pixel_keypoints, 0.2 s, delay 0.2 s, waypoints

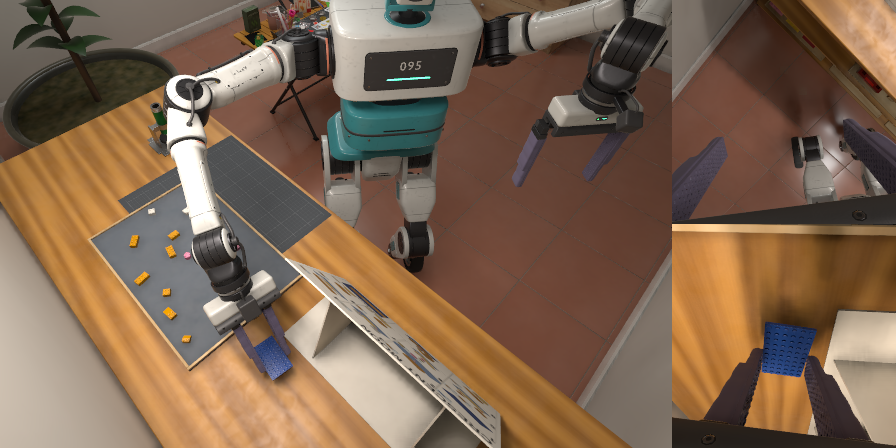R -126 262 823, 32 85 42, 79 -48 37, 47. L 410 -91 778, 0 60 80, -99 9 -6, 128. Base. Camera 1665, 0 -60 -80

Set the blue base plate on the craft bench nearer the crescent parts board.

R406607493423687498446659497 L746351499 B500500500
